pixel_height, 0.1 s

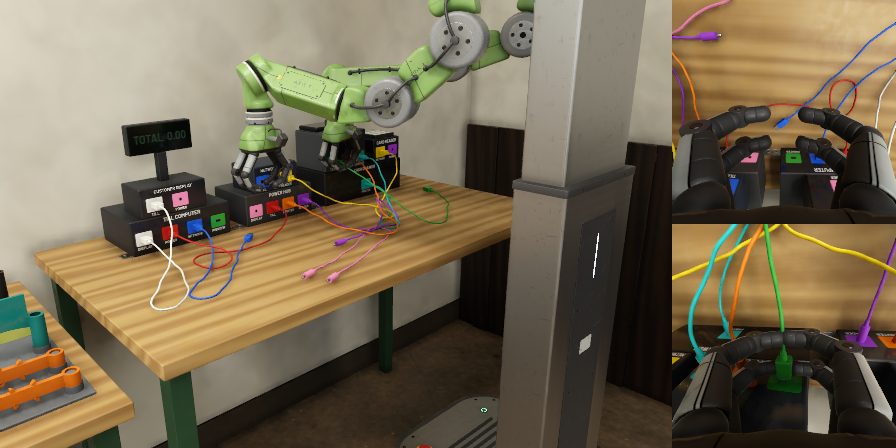R 8 361 1628, 5 97 22, -76 18 -62, 0, tips 18 -5 131, 18 5 131, -18 13 129, -18 -13 130. L -173 332 1290, 0 100 0, -75 0 -66, 27, tips 18 21 131, 18 -21 131, -18 -21 131, -18 21 131. Base. Camera 477, -1 31 95, 100 2 0

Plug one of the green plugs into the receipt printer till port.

R339166118497500503500t500527474i500463458m500462465r500538462 L262189145500500500501t500501500i500500500m500499500r500501500 B500500500
